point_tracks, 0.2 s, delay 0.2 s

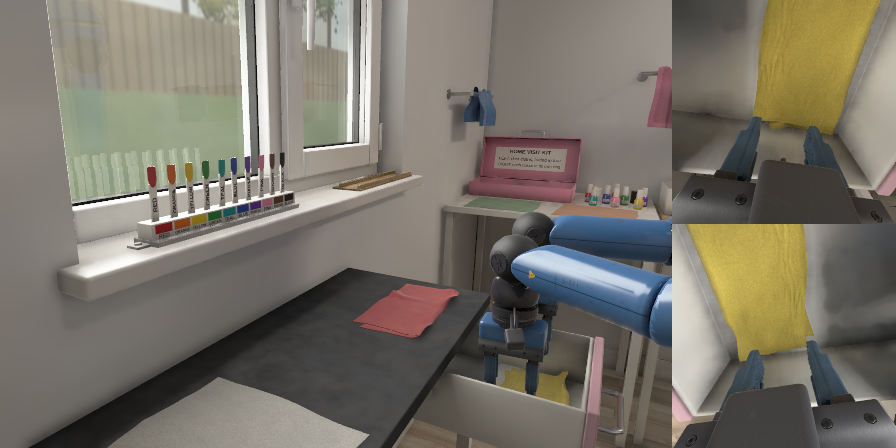R 377 234 920, 4 98 20, -87 -7 49, 50. L 283 272 761, 4 98 20, 87 7 -50, 50. Base. Camera 1163, 0 -97 -23
0: (530.3, 283.8, 0.896)
1: (547.0, 345.6, 0.903)
2: (508.7, 338.8, 0.937)
10: (512.3, 321.3, 0.737)
11: (532.8, 396.1, 0.743)
12: (487.4, 385.5, 0.778)
base: (0.000, 0.000, 0.000)

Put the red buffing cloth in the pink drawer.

0: (530.8, 243.7, 0.881)
1: (542.5, 307.0, 0.894)
2: (505.8, 299.7, 0.926)
10: (513.2, 272.3, 0.727)
11: (527.3, 348.6, 0.738)
12: (483.9, 338.0, 0.771)
